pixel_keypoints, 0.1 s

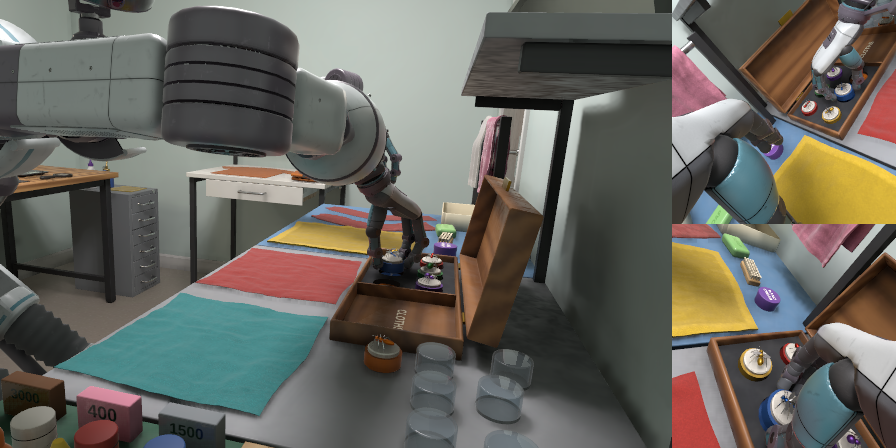R 116 71 965, -6 97 22, 89 -5 46, 42, tips 21 24 153, 30 87 155, 5 87 154. L 80 -132 1217, -5 97 22, -74 -19 65, 119, tips 22 14 152, 30 -130 154, 6 -130 154. Camera 1096, 6 -97 -22

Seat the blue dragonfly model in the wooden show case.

R560469501545555505564552498t501513498i501492498m500495498
